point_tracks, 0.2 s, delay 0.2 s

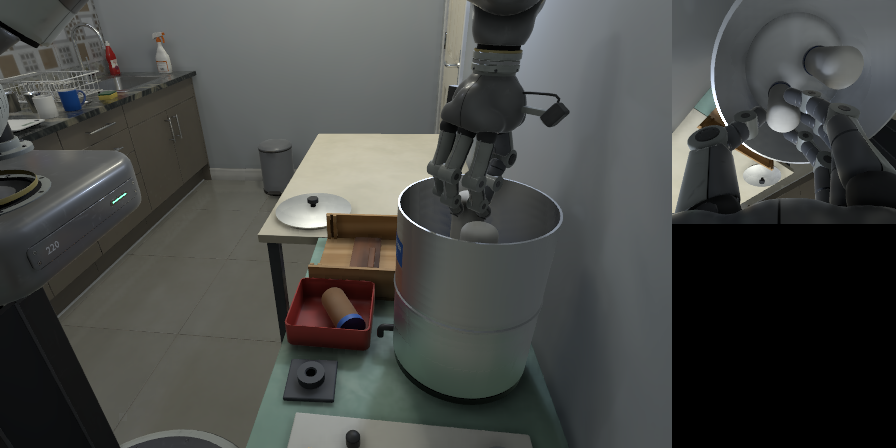R 203 -42 618, -2 89 46, -80 26 -54, 44, tips 0 -36 175, 30 8 178, 0 31 179, -30 11 178. Base. Camera 547, -4 -87 -49
0: (485.0, 114.3, 0.563)
1: (483.1, 190.6, 0.635)
2: (456.7, 200.1, 0.601)
3: (0.000, -0.036, 0.175)
4: (0.030, 0.008, 0.178)
5: (0.000, 0.031, 0.179)
6: (-0.030, 0.011, 0.178)
base: (0.000, 0.000, 0.000)

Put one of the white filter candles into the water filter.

0: (487.6, 116.5, 0.558)
1: (486.9, 197.8, 0.615)
2: (453.9, 194.6, 0.621)
3: (0.000, -0.033, 0.175)
4: (0.030, 0.009, 0.177)
5: (0.000, 0.022, 0.178)
6: (-0.030, 0.007, 0.177)
base: (0.000, 0.000, -0.001)
